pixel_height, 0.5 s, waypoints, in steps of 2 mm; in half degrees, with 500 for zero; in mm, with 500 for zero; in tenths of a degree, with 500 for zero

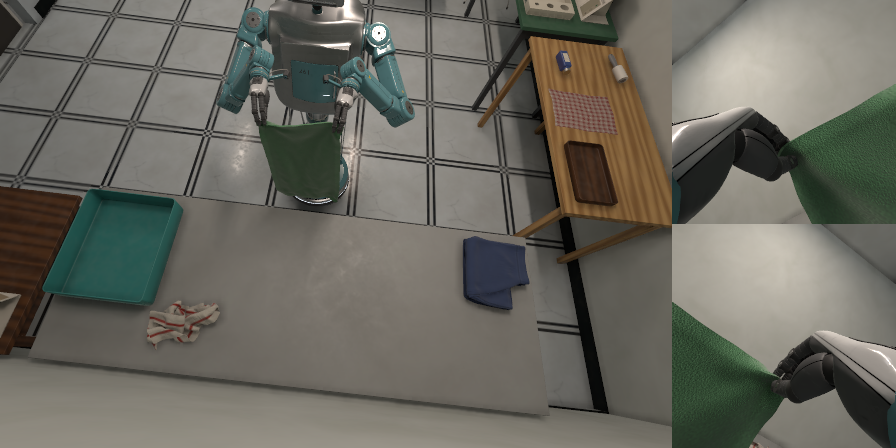R -187 832 705, 9 66 -75, -13 -74 -66, 2, tips 15 39 124, 21 57 125, 4 57 126. L 50 833 684, -22 65 -72, -1 74 67, 0, tips 17 -39 123, 21 -54 124, 4 -53 123. Base. Camera 2195, 6 92 38, 100 -6 0

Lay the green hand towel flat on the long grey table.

R263124671501500500498t500505498i499495499m500497498 L334132670500500500501t500490496i499508497m500501500 B500500500
